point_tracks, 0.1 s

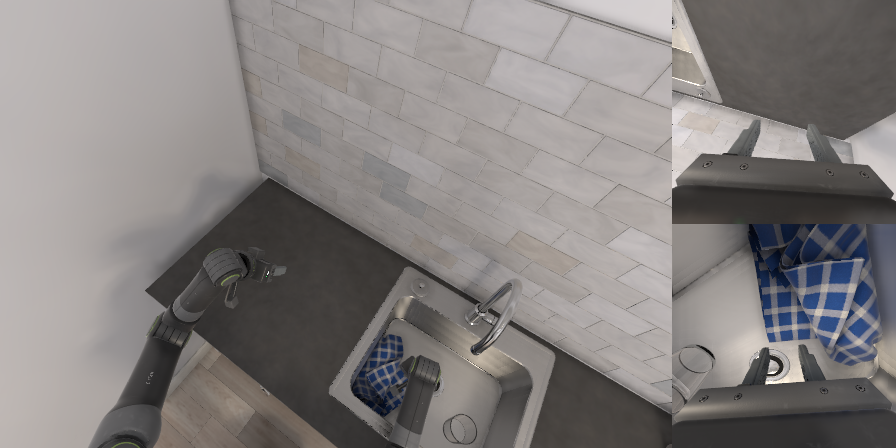R 246 508 1116, 2 52 85, -55 -71 44, 41. L -181 114 957, 33 9 94, -89 -31 34, 66. Camera 1267, 6 -56 -83
0: (418.2, 374.8, 1.013)
1: (417.3, 388.9, 1.102)
2: (405.1, 371.8, 1.129)
10: (244.9, 265.1, 0.844)
11: (257.0, 258.8, 0.971)
12: (282.7, 269.8, 0.942)

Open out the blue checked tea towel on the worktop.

0: (416.7, 376.1, 1.028)
1: (415.9, 390.0, 1.117)
2: (403.9, 373.1, 1.144)
10: (244.8, 265.0, 0.844)
11: (257.0, 258.8, 0.971)
12: (282.7, 269.7, 0.942)
